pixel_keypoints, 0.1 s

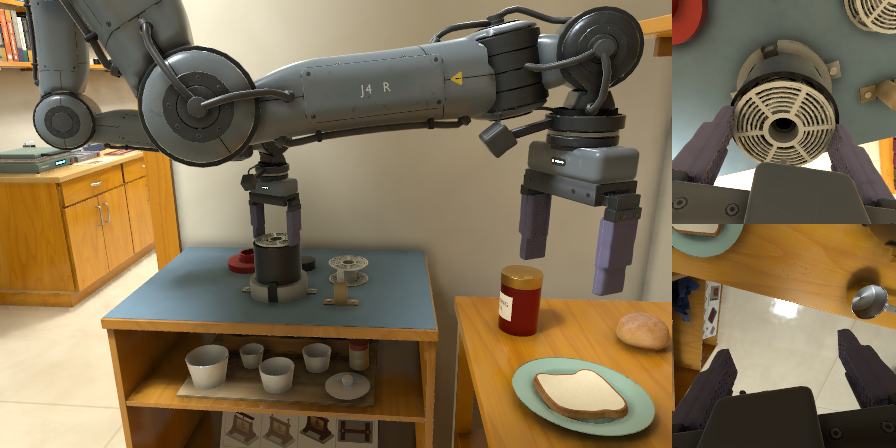R 240 40 522, 2 96 28, 33 26 -91, 94. L -126 24 1064, 2 96 28, 82 14 -55, 87. Base. Camera 1298, -2 -96 -28

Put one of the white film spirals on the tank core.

L436432500460521498420510501
